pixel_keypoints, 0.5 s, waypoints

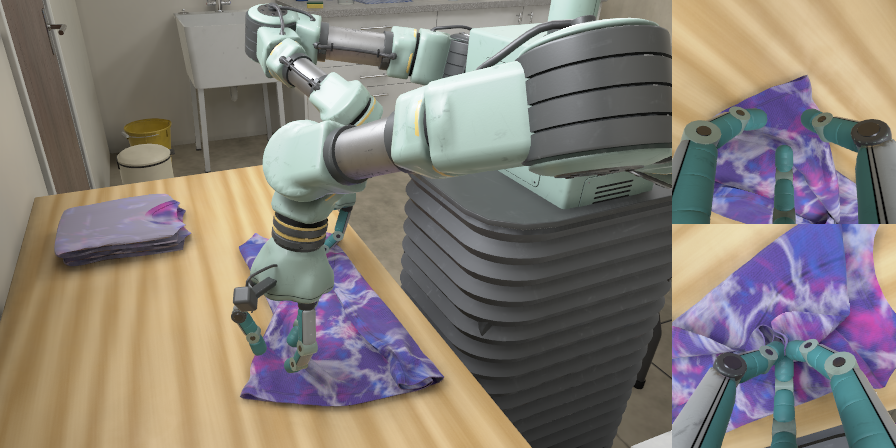R -44 39 890, -29 89 37, 59 -14 80, 1, tips 0 -7 148, 8 5 148, -7 4 148. L -66 151 646, -16 89 42, -99 -14 -8, 36, tips 0 26 146, 23 -13 147, -23 -13 147. Base. Camera 509, 0 -87 -49

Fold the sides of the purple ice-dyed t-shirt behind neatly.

R493436500464537488482530511t500526483i472483477m528483476 L412590525399702543438710525t500500500i500500500m500500500 B500500500
